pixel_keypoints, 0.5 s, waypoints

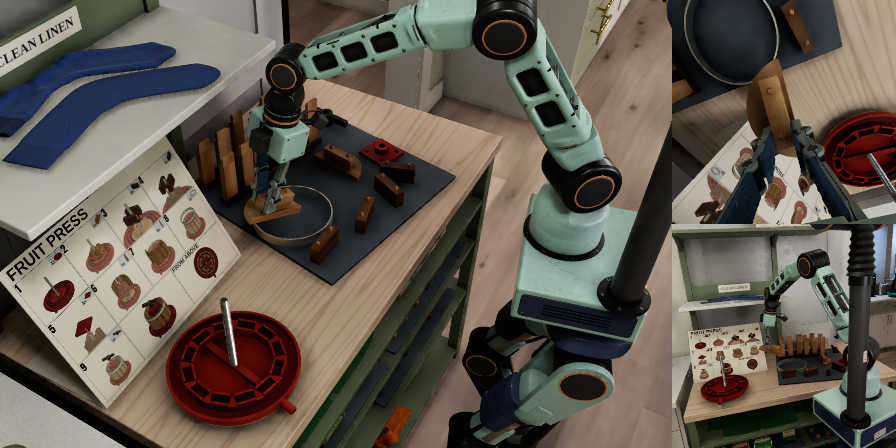R -134 -48 1395, -21 74 64, 68 58 -45, 21. Base. Camera 1108, 0 -73 -68

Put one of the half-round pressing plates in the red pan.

R385471401373544403383549416 B500500500
